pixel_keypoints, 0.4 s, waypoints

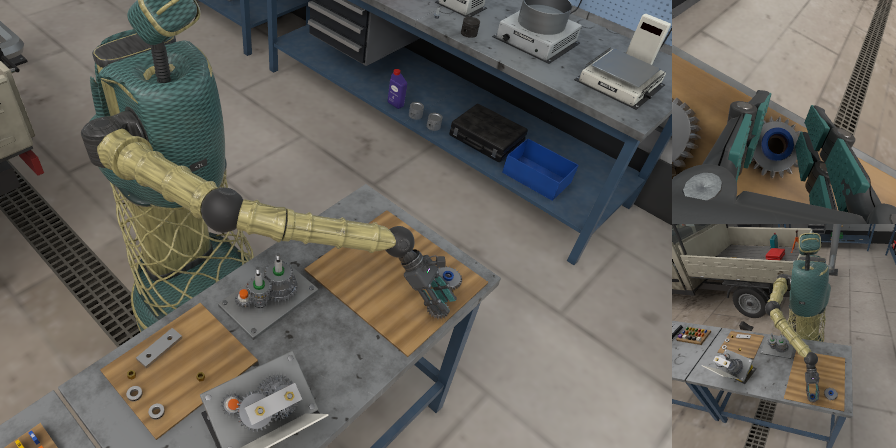R 306 225 1746, 58 76 29, -50 61 -61, 38. Base. Camera 1455, 5 -69 -72

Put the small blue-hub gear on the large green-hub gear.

R583567497607606494602621500 B500500500
